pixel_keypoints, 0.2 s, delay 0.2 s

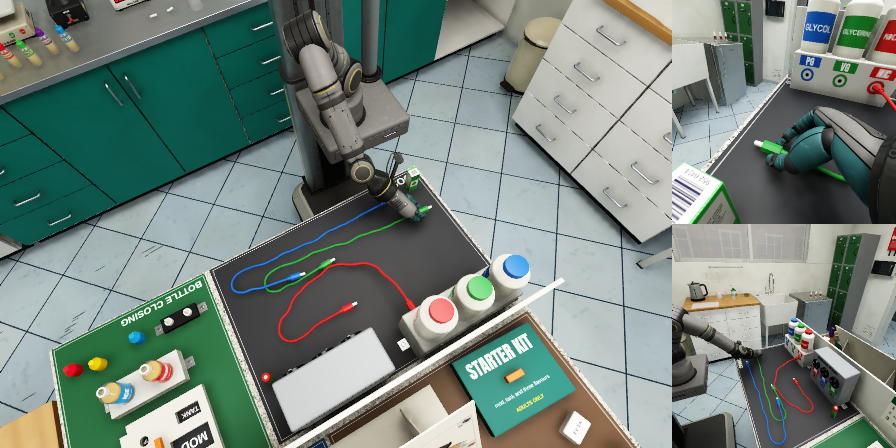R 229 -35 995, 62 13 78, 40 80 -45, 7, tips 14 25 105, 13 52 106, 5 36 62. Base. Camera 899, -6 -45 -89

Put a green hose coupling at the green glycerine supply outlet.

R561468500581475498584484502t500518495i503484495m500500498 B500500500
